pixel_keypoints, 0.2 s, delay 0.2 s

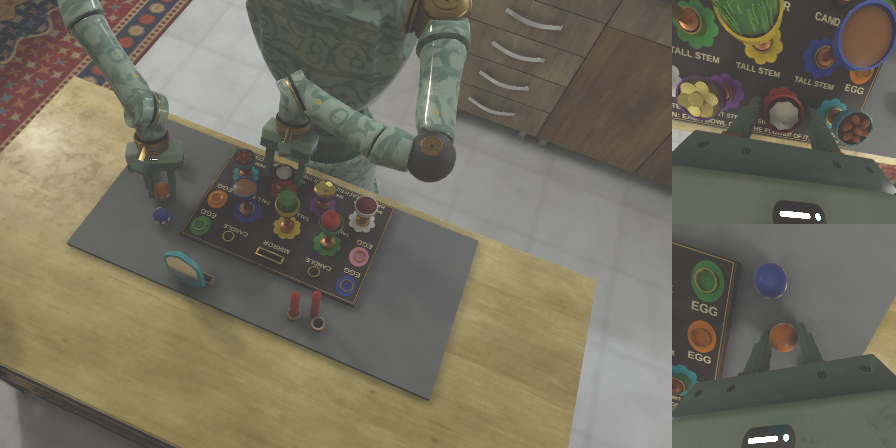R -385 -73 1238, -6 72 69, -99 6 -15, 34. L -116 -109 1234, -19 70 69, -92 -37 12, 62. Base. Camera 1096, 9 -51 -86

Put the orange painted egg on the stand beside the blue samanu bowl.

R318380493337446493315447494 L456350483431406484465427484 B500500500
